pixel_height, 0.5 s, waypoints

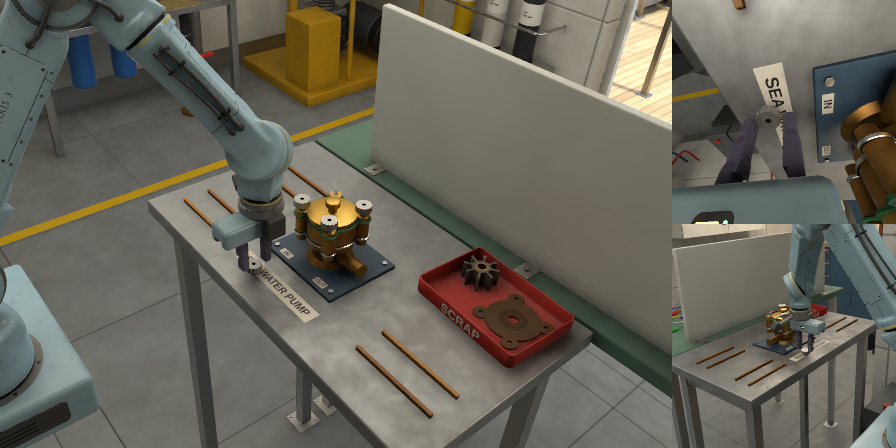R -89 687 822, 0 100 0, 77 0 63, 30. Base. Camera 717, 3 60 80, 100 -4 0

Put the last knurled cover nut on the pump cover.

R260260019500500500499 B500500500
